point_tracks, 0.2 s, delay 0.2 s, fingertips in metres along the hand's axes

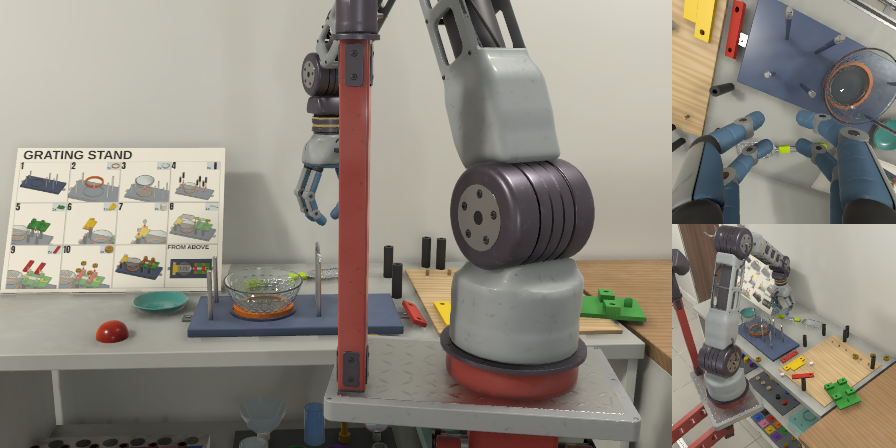R -14 -17 1304, 0 98 22, -89 10 -45, 34, tips 18 -29 146, 18 21 146, -18 21 146, -18 -21 146. Base. Camera 1281, 0 -97 -22
0: (327.6, 148.2, 1.278)
1: (340.7, 212.4, 1.316)
2: (314.2, 215.1, 1.292)
3 thumb: (0.018, -0.029, 0.146)
4 index: (0.018, 0.021, 0.146)
5 middle: (-0.018, 0.021, 0.146)
6 ring: (-0.018, -0.021, 0.146)
base: (0.000, 0.000, 0.000)

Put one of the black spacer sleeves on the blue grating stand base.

0: (327.6, 148.1, 1.278)
1: (340.8, 212.3, 1.316)
2: (314.1, 215.1, 1.292)
3 thumb: (0.019, -0.025, 0.147)
4 index: (0.018, 0.025, 0.146)
5 middle: (-0.018, 0.025, 0.147)
6 ring: (-0.018, -0.025, 0.146)
base: (0.000, 0.000, -0.200)
